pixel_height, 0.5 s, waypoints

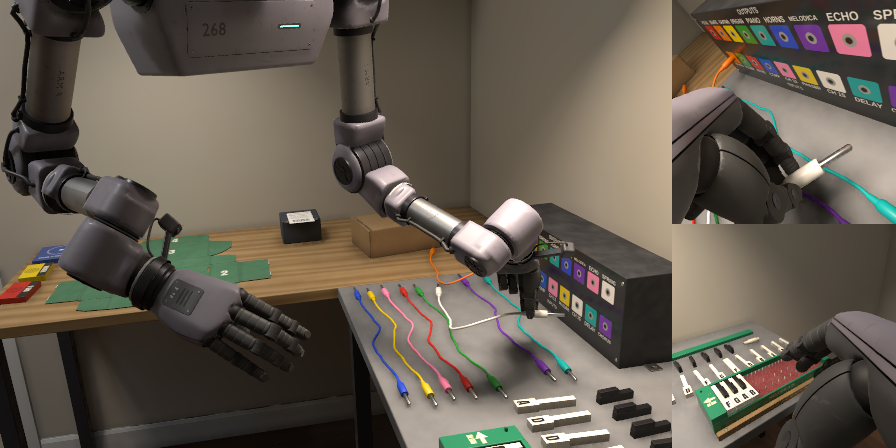R -105 344 676, 58 75 33, 68 -21 -71, 96, tips 15 -12 123, 26 105 124, 5 106 125, -16 106 122, -40 102 103. L 329 498 1021, 9 100 -3, -29 0 -96, 5, tips 15 -40 123, 22 -61 125, 5 -58 125, -12 -43 56, -28 -40 51. Base. Camera 596, -2 29 96, 100 6 0

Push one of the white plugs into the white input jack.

R267334252t500500500i500500500m500500500r500500500 L529305073500449500495t504470484i498518493m500517491r500501500l500501501 B500500500
